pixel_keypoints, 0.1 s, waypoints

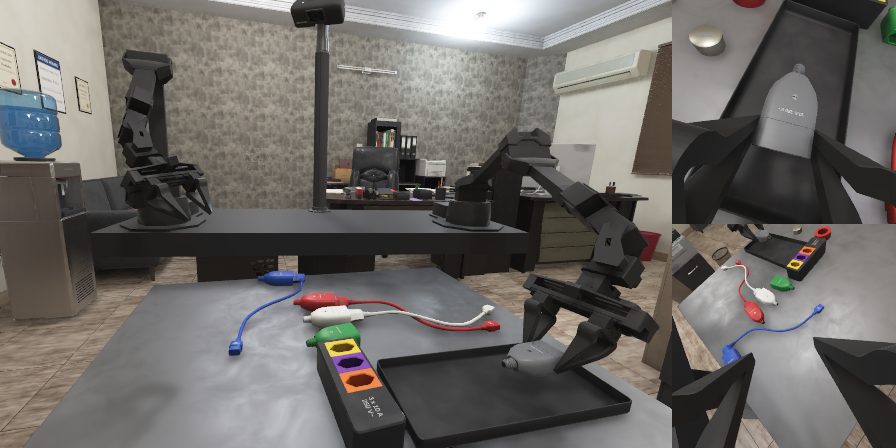R -269 -21 585, 64 76 -8, -39 24 -89, 56. L 287 182 422, -60 80 -7, -32 -15 94, 44. Camera 296, 3 -98 -20

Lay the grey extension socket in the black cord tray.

R322412499 L749612512686700502722735526
